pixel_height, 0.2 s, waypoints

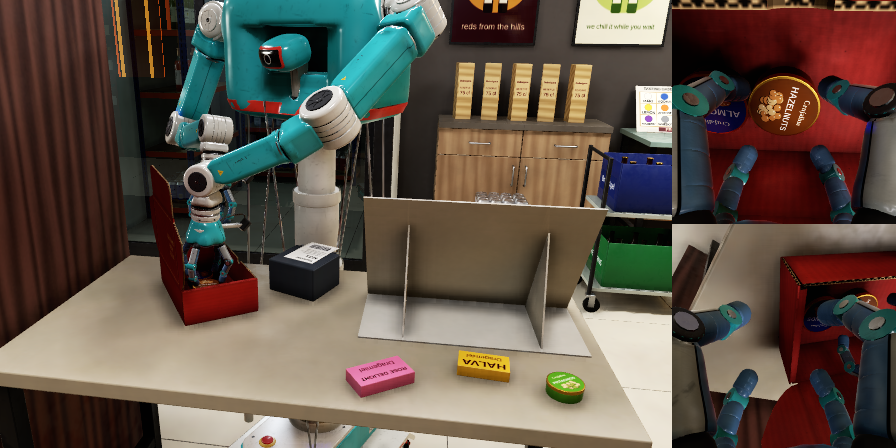R -293 409 1272, -5 96 -29, -30 -29 -91, 64, tips 0 -39 123, 39 0 123, 0 39 123, -39 0 123. L -278 485 1125, -6 100 1, 95 6 -31, 66, tips 0 40 123, 39 0 123, 0 -39 123, -39 0 123. Base. Camera 535, 0 31 95, 100 -1 0

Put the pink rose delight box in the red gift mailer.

R210219126500500500499t500501500i500500500m500500500 L206254094500500500507t500505500i505500500m500495500r495500500 B500500500
